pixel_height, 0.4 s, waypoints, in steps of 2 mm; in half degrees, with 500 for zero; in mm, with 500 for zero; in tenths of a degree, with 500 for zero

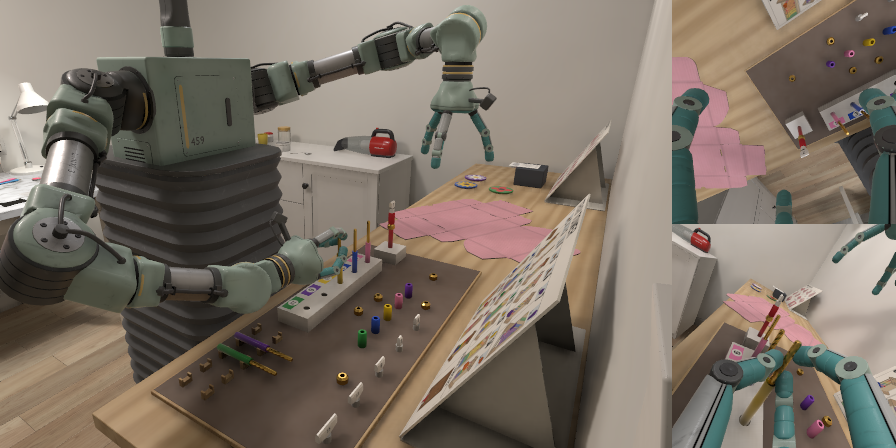R 3 342 798, 65 -1 76, 76 -2 -65, 13, tips 0 -9 147, 15 9 147, -15 9 147. L 240 179 887, 0 100 0, -54 0 -84, 142, tips 0 82 147, 71 -41 147, -71 -41 147. Base. Camera 1274, 0 35 94, 100 0 0

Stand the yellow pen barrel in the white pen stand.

R337249458500500500487t500509496i500499500m500499499 L449154548 B500500500
